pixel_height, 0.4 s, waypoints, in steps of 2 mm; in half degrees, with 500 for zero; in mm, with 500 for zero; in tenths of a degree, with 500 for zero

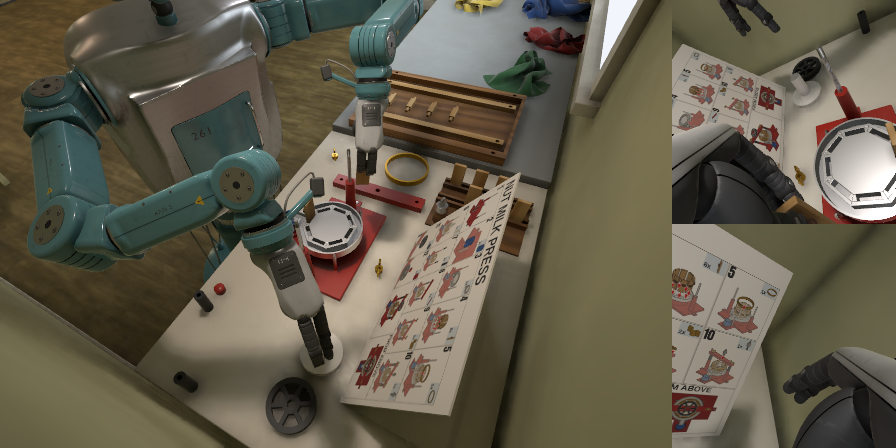R -69 483 216, 1 100 0, 38 -1 -92, 96, tips 15 -12 123, 21 105 125, 4 106 125. L 25 499 559, -6 99 15, -5 -15 99, 3, tips 15 -37 124, 21 -55 126, 4 -56 125. Base. Camera 1482, -5 78 63, 100 6 0

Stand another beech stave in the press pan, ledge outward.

R309317499500500500499t500500500i500501499m500500500 L326185472505478505497t501487496i499510496m500504498 B500500500
